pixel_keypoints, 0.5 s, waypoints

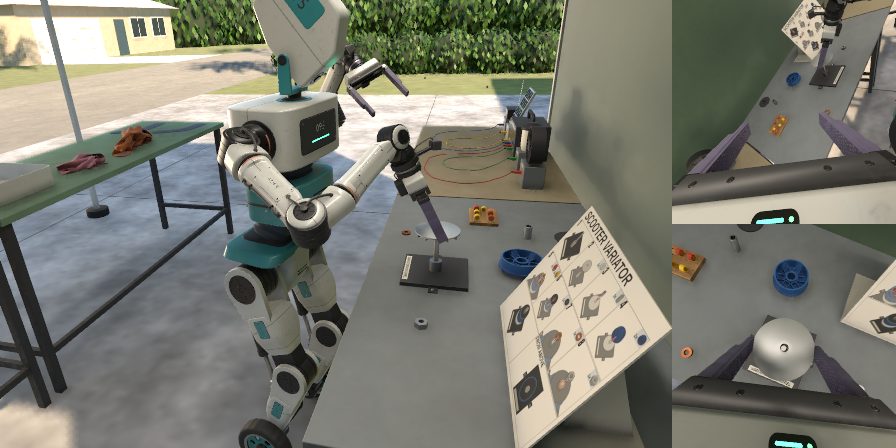R 256 8 1189, 47 81 36, 1 40 -91, 110. L 175 -404 1545, 58 74 -34, -82 54 -20, 128. Base. Camera 625, -3 -92 -40

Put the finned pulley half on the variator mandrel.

R579470515593511510602542520 L530283500 B500500500
